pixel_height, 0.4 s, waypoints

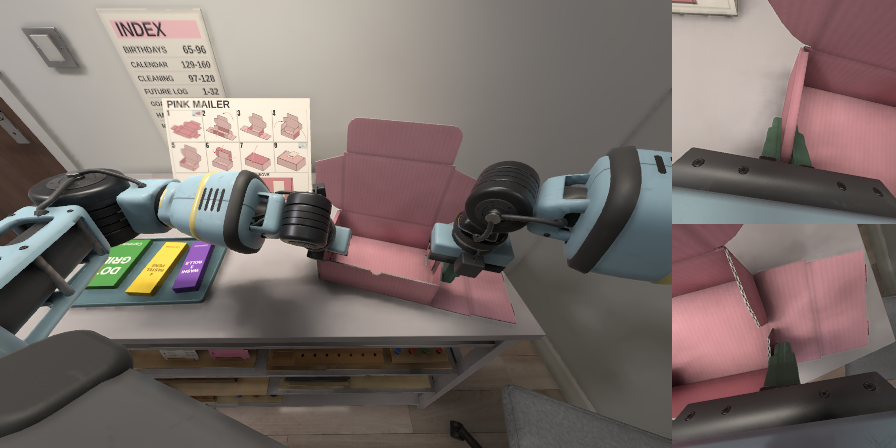R 221 373 260, 5 99 12, 96 -1 -28, 0. L -14 395 360, 14 84 53, 96 1 -28, 9. Base. Camera 427, 0 67 74, 100 0 0

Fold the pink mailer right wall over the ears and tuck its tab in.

R417270054502500500501 L329246026499500501491 B500500500
